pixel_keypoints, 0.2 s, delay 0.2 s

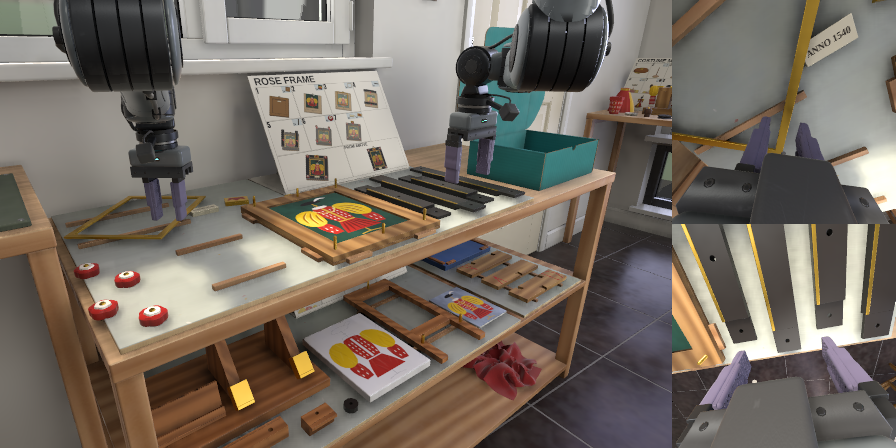R 274 -108 916, 1 93 36, 79 -23 57, 94. L -314 -22 829, 0 93 36, 100 1 -5, 35. Base. Camera 326, -1 -93 -36

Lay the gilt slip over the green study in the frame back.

R636333500 L325399504349493504321492505 B500500500
